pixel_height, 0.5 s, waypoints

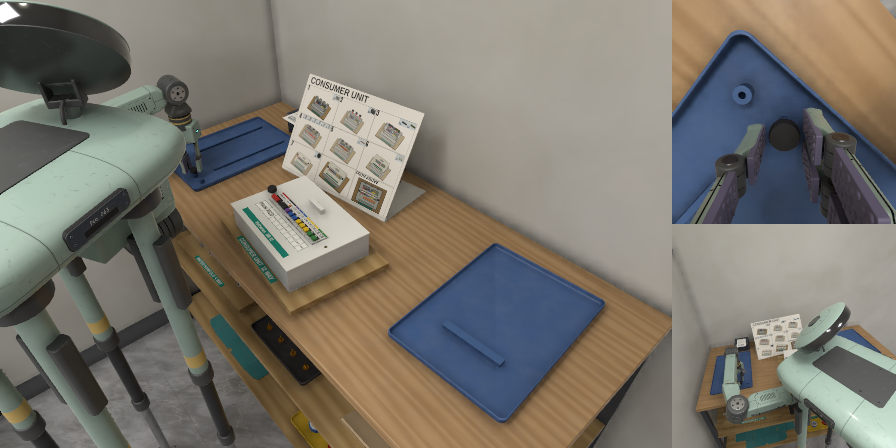R -471 783 1276, 0 100 0, -99 0 16, 29. Base. Camera 829, -2 63 78, 100 4 0

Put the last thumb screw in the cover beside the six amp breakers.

R191161059500500500485 B500500500
